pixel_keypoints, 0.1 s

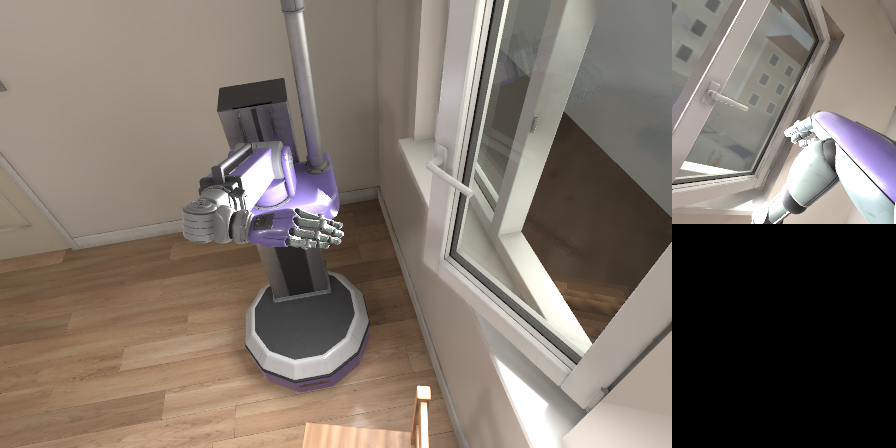R -33 25 819, 77 39 50, 62 -31 -72, 93, tips 15 -10 122, 21 103 119, 4 105 123, -13 105 119, -28 102 98. Camera 1944, -9 -68 -72

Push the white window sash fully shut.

R453463518489510513521471519t500500500r500500500
